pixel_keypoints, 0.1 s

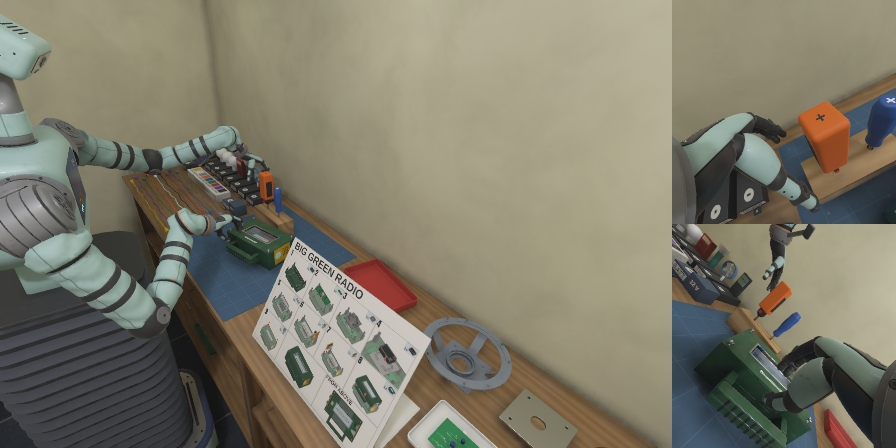R -349 34 1129, 22 61 76, 56 -72 42, 34, tips 13 16 105, 17 63 105, 4 62 105. L -313 -187 1361, 14 97 20, -70 24 -67, 80, tips 12 11 103, 18 -82 106, 3 -82 105. Base. Camera 738, 4 -86 -51

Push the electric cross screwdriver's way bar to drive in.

R380480500391524498403503502t500500500i500500500m500500500 L417392517415437508432433501t500497501i500500500m500499501 B500500500
